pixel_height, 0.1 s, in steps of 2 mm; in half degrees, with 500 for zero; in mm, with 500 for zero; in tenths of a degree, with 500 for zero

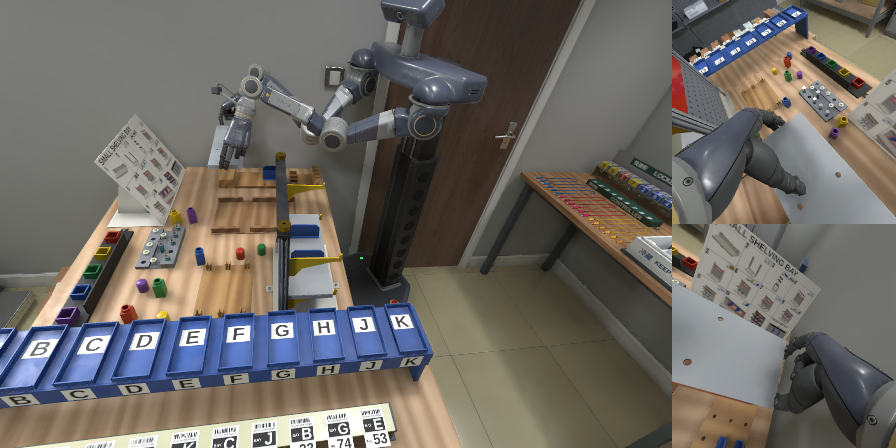R -376 547 1315, 1 100 -4, -100 0 -4, 30, tips 9 12 124, 21 83 126, 6 30 76, -10 40 66, -22 40 59. L -316 531 1019, -30 93 22, 4 -22 97, 92, tips 15 7 124, 24 -101 125, 7 -99 125, -10 -40 65, -21 -39 60. Base. Camera 1610, 6 61 79, 100 -10 0

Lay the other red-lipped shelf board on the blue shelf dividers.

R231126531499499500501t507499500i502499500m500500500r500500499l501500499 L227154539501502500485t500500500i500519503m500505501r500500500l500500500 B491508498
